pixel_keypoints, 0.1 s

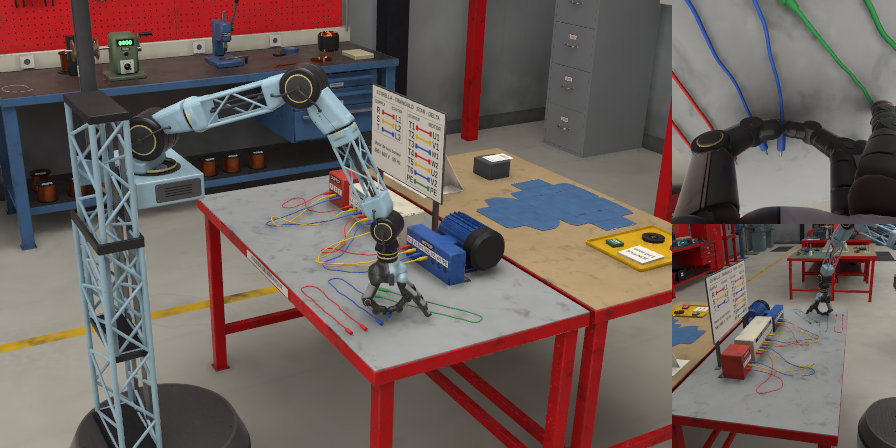R 155 264 2557, 3 93 38, 99 -8 11, 0, tips 0 -14 157, 30 115 165, 0 7 159, -30 114 166. Camera 1222, 0 -93 -38

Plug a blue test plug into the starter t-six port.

R550565497547621497554620497t500504498i500492505m500494497r500492505
